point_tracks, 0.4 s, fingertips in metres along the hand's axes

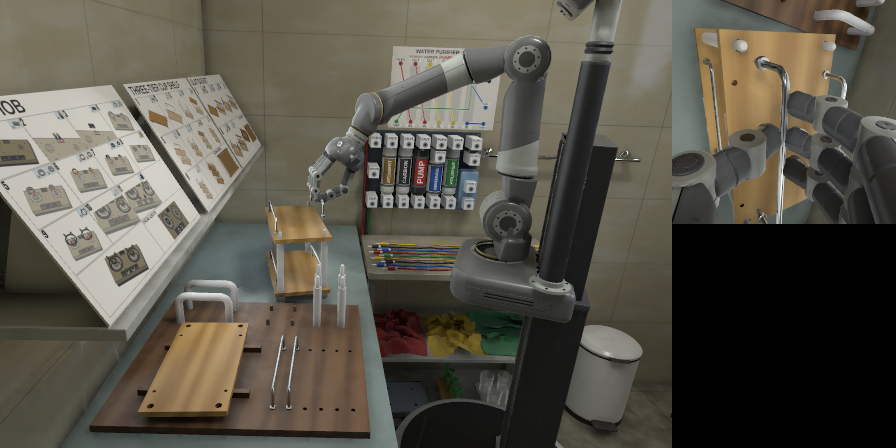R -43 -86 1291, -53 83 17, -82 -45 -36, 0, tips 0 -13 175, 30 10 178, 0 10 178, -30 10 178. Camera 647, 3 -94 -33
0: (342.4, 157.0, 1.271)
1: (322.8, 194.7, 1.295)
2: (317.0, 191.3, 1.288)
3 thumb: (0.000, -0.013, 0.175)
4 index: (0.030, 0.010, 0.178)
5 middle: (0.000, 0.010, 0.178)
6 ring: (-0.030, 0.010, 0.178)

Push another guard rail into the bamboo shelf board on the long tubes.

0: (343.5, 166.1, 1.311)
1: (324.6, 202.5, 1.335)
2: (319.0, 199.3, 1.327)
3 thumb: (0.000, 0.007, 0.165)
4 index: (0.030, -0.002, 0.173)
5 middle: (0.000, 0.000, 0.173)
6 ring: (-0.030, -0.002, 0.173)
